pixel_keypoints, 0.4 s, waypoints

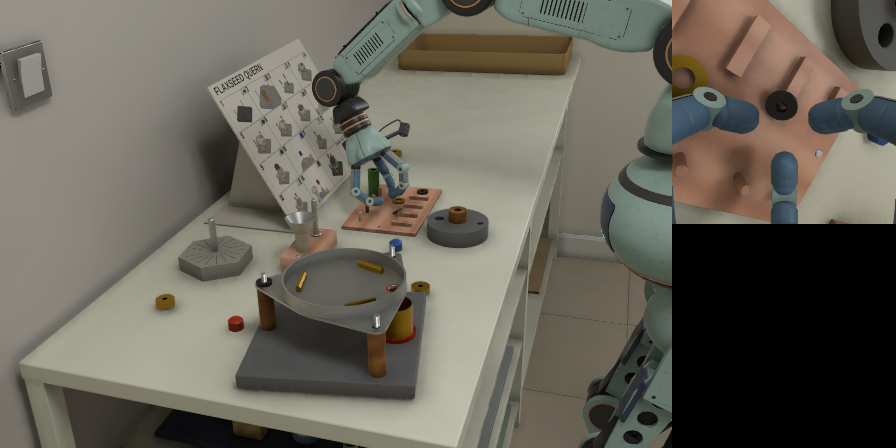R 112 -50 1568, 45 89 1, -26 14 -96, 34, tips 0 -25 132, 21 13 133, -21 13 132. Base. Camera 647, -5 -91 -41

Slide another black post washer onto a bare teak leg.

R534401500563479499559484503t500501500i500500500m500500500
